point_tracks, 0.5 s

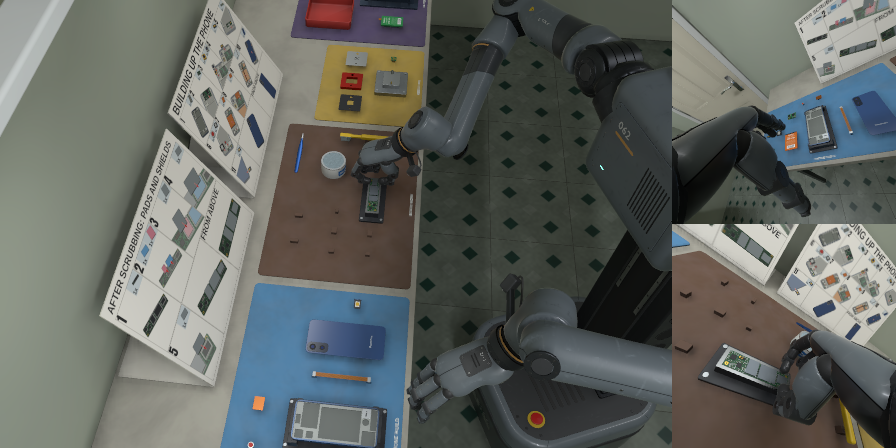R 88 -98 1576, 1 59 81, -95 -24 19, 7, tips 17 29 108, 25 59 109, 6 45 65, -13 42 58. L 179 253 1056, 1 58 82, 96 -23 16, 96, tips 17 13 122, 29 -106 123, 6 -107 125, -18 -107 121. Camera 2074, -1 -58 -82
0: (374.8, 145.7, 1.479)
1: (378.4, 182.2, 1.574)
2: (367.3, 179.5, 1.579)
3: (0.017, 0.029, 0.108)
4: (0.025, 0.059, 0.109)
5: (0.006, 0.045, 0.065)
6: (-0.013, 0.042, 0.058)
10: (461.2, 352.6, 0.958)
11: (484.3, 375.3, 1.065)
12: (414.9, 395.3, 1.047)
13: (0.017, 0.013, 0.122)
14: (0.029, -0.106, 0.123)
15: (0.006, -0.107, 0.125)
16: (-0.018, -0.107, 0.121)

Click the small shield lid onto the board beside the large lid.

0: (375.5, 139.2, 1.462)
1: (378.9, 176.5, 1.556)
2: (368.1, 173.9, 1.561)
3: (0.016, 0.030, 0.108)
4: (0.025, 0.061, 0.109)
5: (0.006, 0.044, 0.070)
6: (-0.013, 0.041, 0.062)
10: (461.1, 352.6, 0.958)
11: (484.2, 375.2, 1.065)
12: (414.8, 395.3, 1.047)
